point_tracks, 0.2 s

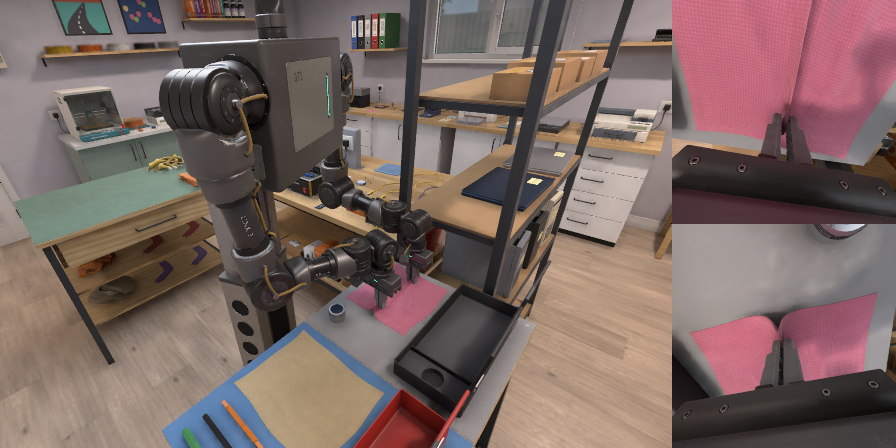R 133 236 973, 8 85 52, -70 -32 64, 2. L 250 178 1076, 7 85 52, -70 -33 63, 8. Base. Camera 706, -4 -87 -49
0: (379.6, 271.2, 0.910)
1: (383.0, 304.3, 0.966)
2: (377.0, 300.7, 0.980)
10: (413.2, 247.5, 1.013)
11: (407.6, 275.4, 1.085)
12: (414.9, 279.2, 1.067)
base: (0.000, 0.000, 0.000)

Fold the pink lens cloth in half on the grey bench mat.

0: (379.8, 267.7, 0.905)
1: (383.5, 301.5, 0.959)
2: (376.7, 297.5, 0.975)
10: (413.5, 244.9, 1.008)
11: (408.1, 273.2, 1.079)
12: (414.9, 276.6, 1.063)
